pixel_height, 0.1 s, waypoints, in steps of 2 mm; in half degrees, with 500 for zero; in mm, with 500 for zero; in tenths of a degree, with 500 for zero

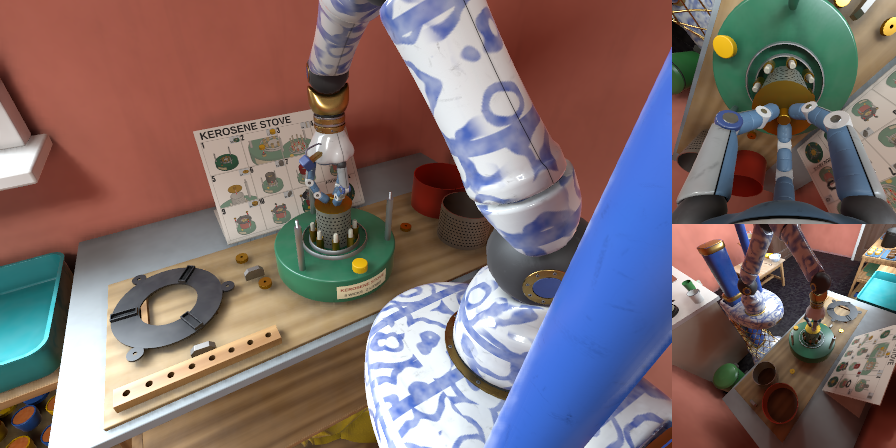R -19 393 652, 0 100 -2, -53 2 85, 15, tips 0 -15 146, 13 8 146, -14 9 146. Base. Camera 1366, -2 58 81, 100 3 0

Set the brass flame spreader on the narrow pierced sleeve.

R332196486500500500514t500492500i507504500m493504500 B500500500
